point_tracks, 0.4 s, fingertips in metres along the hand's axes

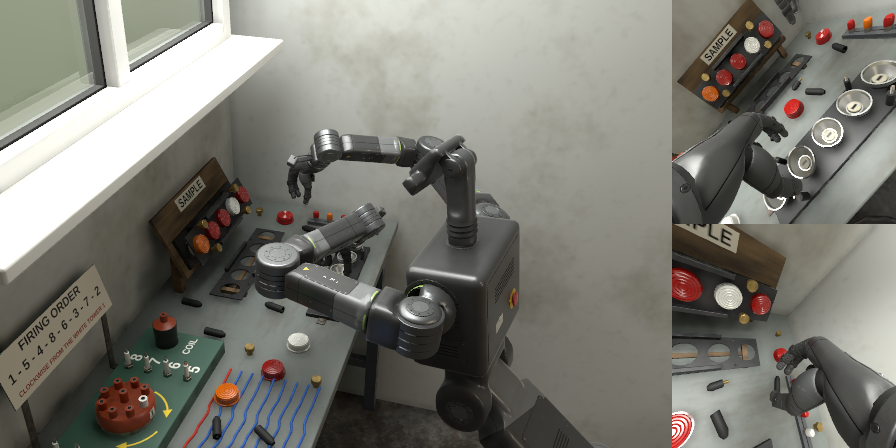R -102 -80 2019, -3 86 51, -60 -42 68, 33, tips 15 22 124, 24 70 126, 7 70 126, -10 40 66, -22 39 59. L -10 125 1858, -2 86 51, 85 29 -44, 67, tips 14 -5 124, 24 -88 126, 6 -87 125, -10 -42 59, -22 -40 53. Base. Camera 1132, 2 -86 -51
0: (299.8, 157.7, 1.958)
1: (304.9, 199.0, 2.002)
2: (294.6, 191.9, 2.037)
3 thumb: (0.015, 0.022, 0.124)
4 index: (0.024, 0.070, 0.126)
5 middle: (0.007, 0.070, 0.126)
6 ring: (-0.010, 0.040, 0.066)
7 little: (-0.022, 0.039, 0.059)
10: (332.3, 231.6, 1.797)
11: (345.4, 275.4, 1.838)
12: (317.5, 265.0, 1.877)
13 thumb: (0.014, -0.005, 0.124)
14 index: (0.024, -0.088, 0.126)
15 middle: (0.006, -0.087, 0.125)
16 ring: (-0.010, -0.042, 0.059)
17 little: (-0.022, -0.040, 0.053)
base: (0.000, 0.000, 0.000)

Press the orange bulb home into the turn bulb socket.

0: (310.7, 163.5, 2.018)
1: (313.0, 203.9, 2.059)
2: (308.2, 196.4, 2.099)
3 thumb: (0.015, 0.024, 0.124)
4 index: (0.024, 0.069, 0.126)
5 middle: (0.007, 0.068, 0.125)
6 ring: (-0.010, 0.041, 0.066)
7 little: (-0.022, 0.039, 0.060)
10: (311.4, 214.3, 1.732)
11: (324.8, 261.9, 1.767)
12: (297.6, 248.1, 1.819)
13 thumb: (0.015, -0.002, 0.124)
14 index: (0.024, -0.092, 0.125)
15 middle: (0.006, -0.091, 0.125)
16 ring: (-0.010, -0.041, 0.065)
17 little: (-0.021, -0.040, 0.058)
